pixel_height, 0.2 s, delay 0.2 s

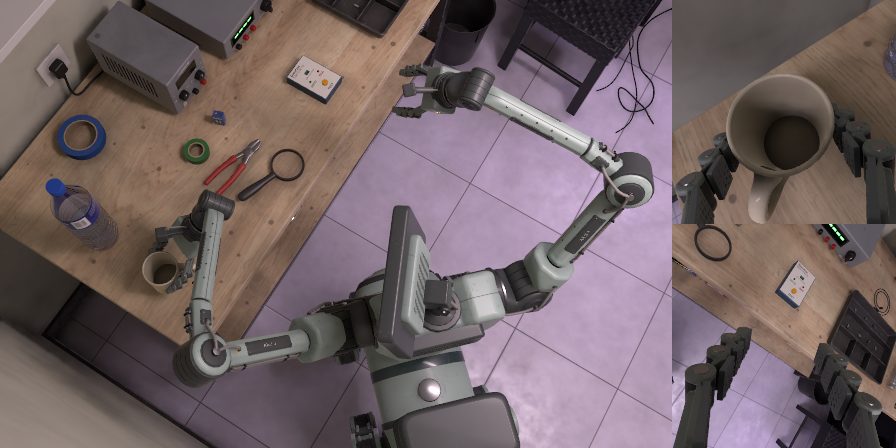R 164 1363 739, -44 80 41, 18 -37 91, 66. L -366 1600 409, -57 72 -40, -57 0 82, 76. Camera 1665, 1 95 31, 100 -2 0

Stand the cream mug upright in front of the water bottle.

R403091302 L162270065500500500540
